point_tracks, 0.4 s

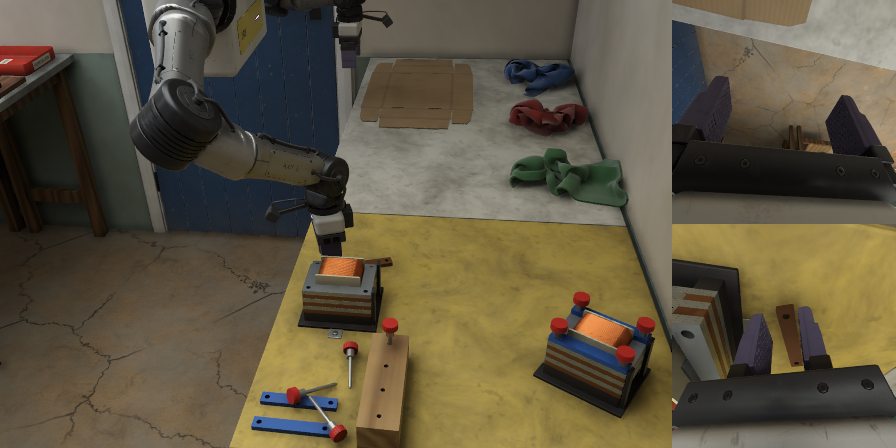R -11 53 1303, 8 84 54, -17 -53 83, 28. L 42 -460 1859, 4 84 54, -13 54 -83, 94. Base. Camera 793, -4 -84 -54
0: (323.9, 197.4, 1.238)
1: (331.2, 257.8, 1.283)
2: (327.1, 243.8, 1.323)
10: (349.0, 12.1, 1.795)
11: (347.9, 63.1, 1.812)
12: (352.6, 49.4, 1.907)
base: (0.000, 0.000, 0.000)

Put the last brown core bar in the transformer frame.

0: (324.7, 208.1, 1.251)
1: (331.9, 267.5, 1.296)
2: (327.8, 253.3, 1.336)
